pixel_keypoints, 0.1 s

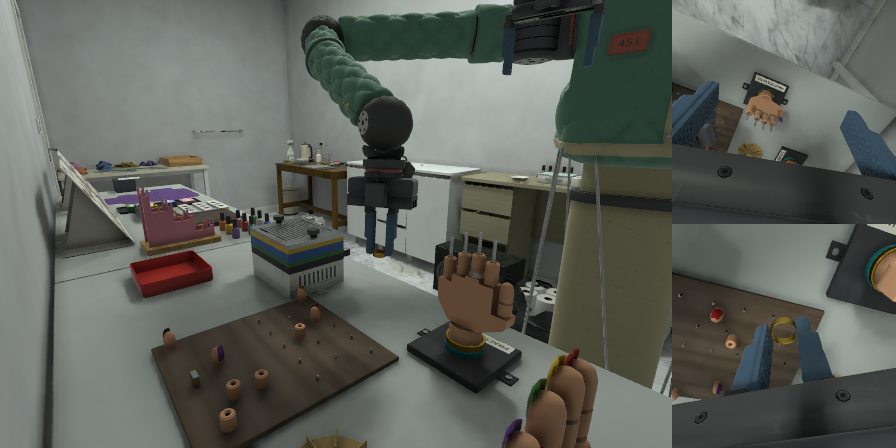R 77 41 620, -2 98 18, 91 9 -40, 23. L 353 -271 598, 2 96 27, 75 16 -64, 110. Base. Camera 1167, -2 -96 -27

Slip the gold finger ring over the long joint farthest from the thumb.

R562412467554519456566519481 L717143500753252500667267500 B500500500
